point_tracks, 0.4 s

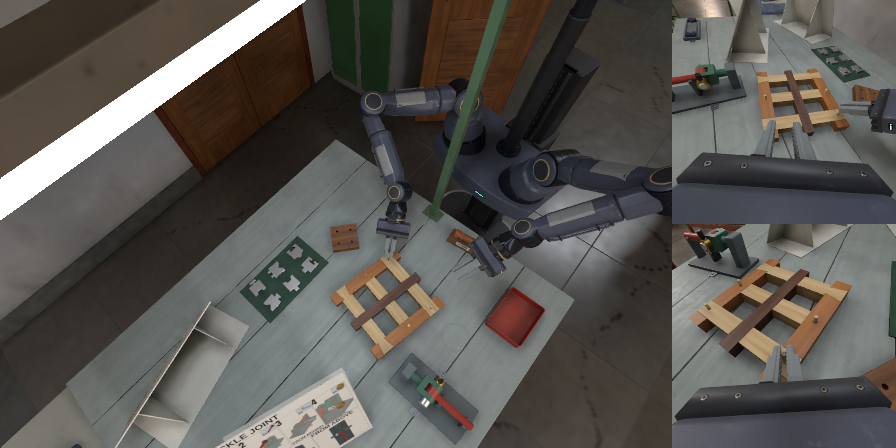R 185 108 1260, -13 96 23, -97 -18 18, 7. L 375 150 1094, -71 56 42, -37 -81 45, 24. Base. Camera 1251, -8 -45 -89
0: (393.4, 220.8, 1.233)
1: (391.4, 254.5, 1.258)
2: (383.9, 253.1, 1.262)
10: (493.3, 251.5, 1.043)
11: (454.2, 266.2, 1.104)
12: (461.8, 278.6, 1.084)
base: (0.000, 0.000, 0.000)

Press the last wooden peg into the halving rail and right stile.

0: (393.2, 222.8, 1.246)
1: (390.3, 256.0, 1.271)
2: (384.7, 254.9, 1.275)
10: (493.3, 251.5, 1.043)
11: (454.2, 266.1, 1.104)
12: (461.8, 278.6, 1.084)
